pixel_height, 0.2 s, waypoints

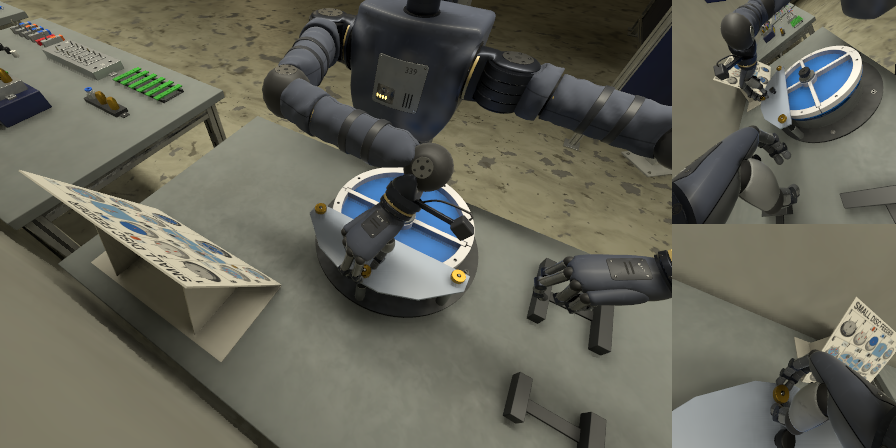R 64 510 278, 0 100 0, -84 0 -54, 25, tips 15 28 124, 24 67 125, 6 68 126, -9 41 57, -22 41 52. L 381 469 211, 0 100 0, 96 0 -27, 36, tips 15 -21 124, 24 -72 126, 6 -72 126, -10 -40 66, -21 -39 59. Base. Camera 641, 1 80 60, 100 -1 0

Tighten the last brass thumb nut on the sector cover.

R365268131500500500512t500494500i500507500m500505499r499499504l501498503 L560293172500500500501t500500500i500500500m500500500r500500500l500500500 B500500500
